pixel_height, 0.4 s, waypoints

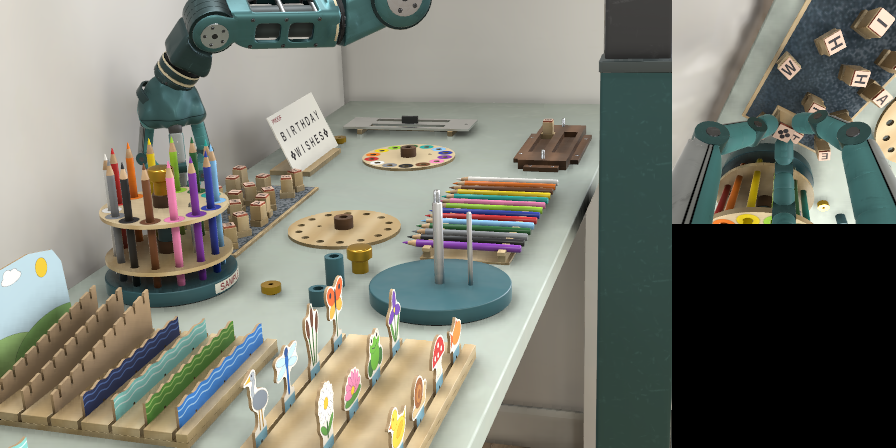R -249 432 1531, 0 100 0, 95 0 -30, 16, tips 0 -15 151, 15 9 152, -14 8 152. Base. Camera 515, -2 31 95, 100 6 0

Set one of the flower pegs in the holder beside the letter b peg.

R253157093492536488485t500506497i489493495m511493495 B500500500
